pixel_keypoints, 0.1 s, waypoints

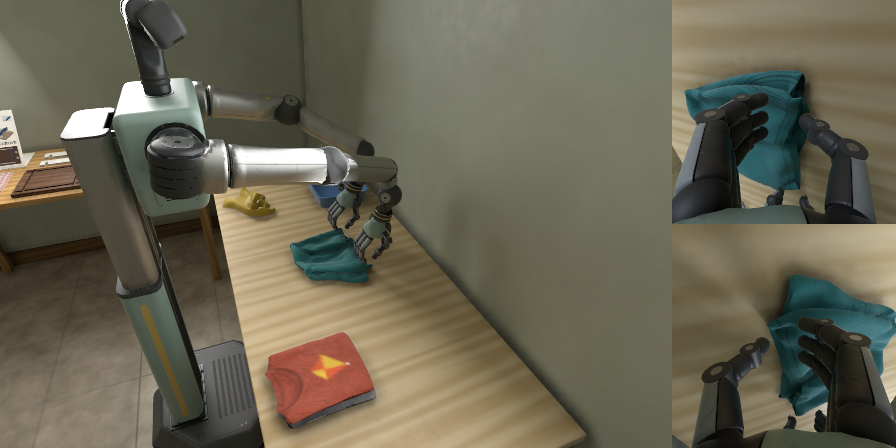R 112 106 1319, -24 84 48, -91 -2 -42, 32, tips 0 -26 145, 23 24 146, 0 24 146, -23 24 146. L 20 2 1456, -29 84 46, 90 6 44, 36, tips 0 27 145, 23 -26 146, 0 -26 147, -23 -26 146. Base. Camera 897, 0 -82 -57

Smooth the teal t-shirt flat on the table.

R541505504536548502526549506t500500500i500499500m500499500r500500500 L514462504510503502499502506t500500500i500498500m500500500r500500500 B500501500
